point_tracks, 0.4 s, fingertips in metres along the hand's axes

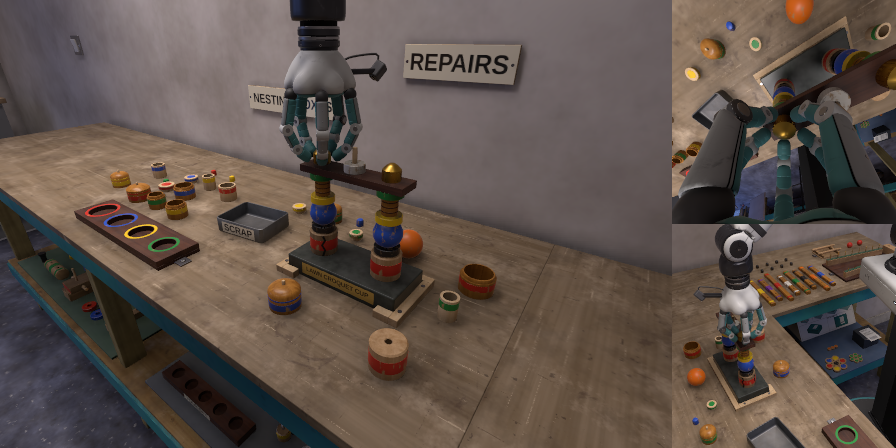R -24 -118 598, 0 89 45, -52 39 -76, 35, tips 0 -26 146, 24 -8 146, 15 21 147, -15 20 146, -24 -8 147. Base. Camera 387, -1 -89 -45
0: (318.7, 70.2, 0.543)
1: (329.5, 146.2, 0.619)
2: (310.8, 154.4, 0.577)
3 thumb: (0.000, -0.026, 0.146)
4 index: (0.024, -0.008, 0.146)
5 middle: (0.015, 0.021, 0.147)
6 ring: (-0.015, 0.020, 0.146)
7 little: (-0.024, -0.008, 0.147)
base: (0.000, 0.000, 0.000)

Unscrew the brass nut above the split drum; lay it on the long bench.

0: (319.3, 70.9, 0.543)
1: (329.7, 147.0, 0.618)
2: (311.8, 155.0, 0.577)
3 thumb: (0.000, -0.024, 0.146)
5 middle: (0.014, 0.019, 0.147)
6 ring: (-0.014, 0.019, 0.146)
7 little: (-0.022, -0.007, 0.147)
